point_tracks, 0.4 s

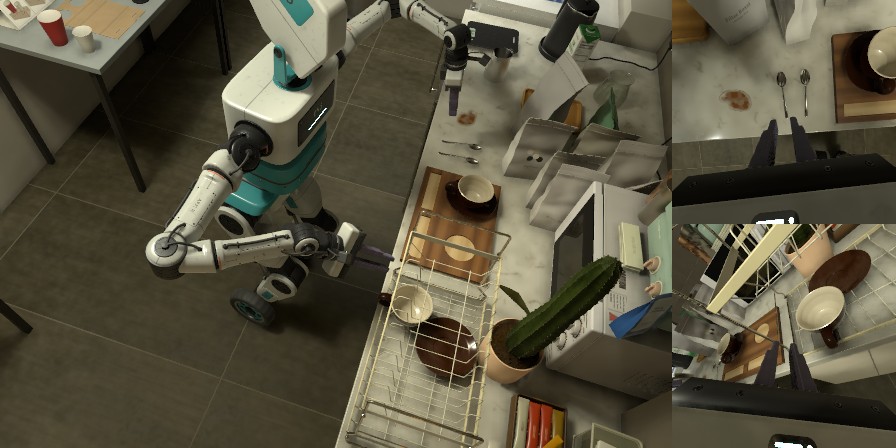R 130 100 1293, 79 25 56, -43 87 22, 20. L 383 -376 1618, 14 61 78, -25 79 -57, 24. Base. Camera 1238, 6 -57 -82
0: (349.5, 251.4, 1.225)
1: (388.5, 254.9, 1.288)
2: (381.6, 267.9, 1.297)
10: (454.2, 76.9, 1.524)
11: (451.7, 112.1, 1.606)
12: (453.2, 103.3, 1.631)
base: (0.000, 0.000, 0.000)

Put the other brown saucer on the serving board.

0: (343.8, 285.9, 1.182)
1: (387.0, 291.3, 1.234)
2: (378.0, 301.7, 1.251)
10: (454.3, 76.9, 1.524)
11: (451.7, 112.1, 1.606)
12: (453.2, 103.3, 1.631)
